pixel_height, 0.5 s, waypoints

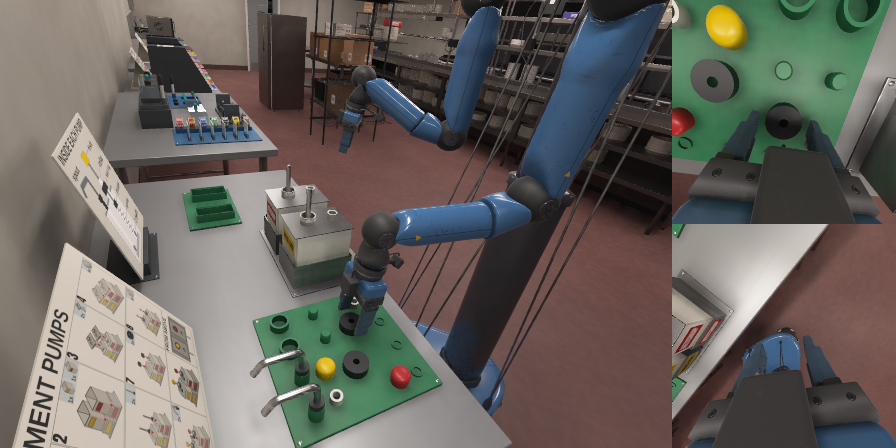R 64 365 1117, -16 99 4, 21 -1 98, 54. L 88 558 528, -13 99 -6, -43 0 90, 69. Base. Camera 589, 5 52 85, 100 -9 0

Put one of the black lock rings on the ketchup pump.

R344145224500500500500 L351320017500500500500 B500500500
